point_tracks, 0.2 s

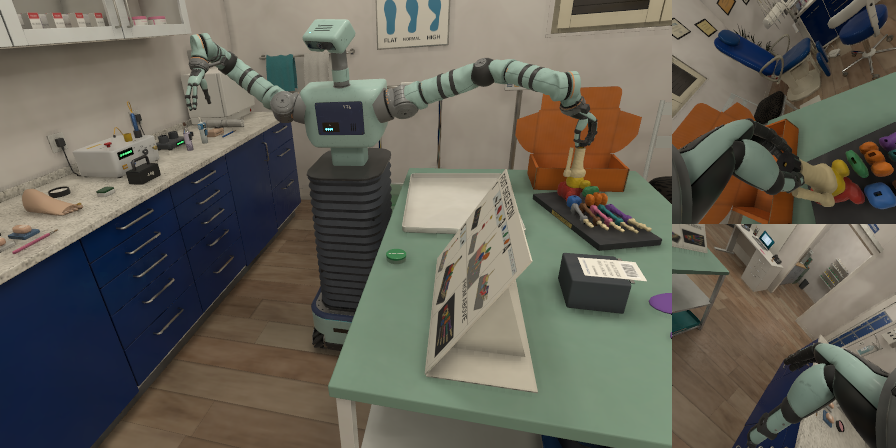R -457 -407 1386, 8 90 44, -27 44 -86, 81, tips 13 -10 103, 18 89 104, 3 90 105. L 756 -250 1254, 8 90 43, -92 23 -31, 27, tips 13 -21 105, 18 -60 105, 3 -61 105. Base. Camera 600, -8 -90 -44
0: (192.0, 65.5, 1.334)
1: (208.2, 100.4, 1.429)
2: (191.9, 106.0, 1.343)
3: (0.013, -0.010, 0.103)
4: (0.018, 0.089, 0.104)
5: (0.003, 0.090, 0.105)
10: (588.8, 101.4, 1.202)
11: (575.8, 142.9, 1.246)
12: (587.1, 140.3, 1.261)
13: (0.013, -0.021, 0.105)
14: (0.018, -0.060, 0.105)
15: (0.003, -0.061, 0.105)
base: (0.000, 0.000, 0.000)

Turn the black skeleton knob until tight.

0: (192.2, 65.4, 1.334)
1: (208.3, 100.3, 1.430)
2: (192.0, 105.9, 1.343)
10: (588.8, 101.8, 1.201)
11: (577.0, 142.5, 1.251)
12: (585.2, 141.2, 1.257)
13: (0.014, -0.035, 0.101)
14: (0.017, -0.050, 0.103)
15: (0.003, -0.056, 0.104)
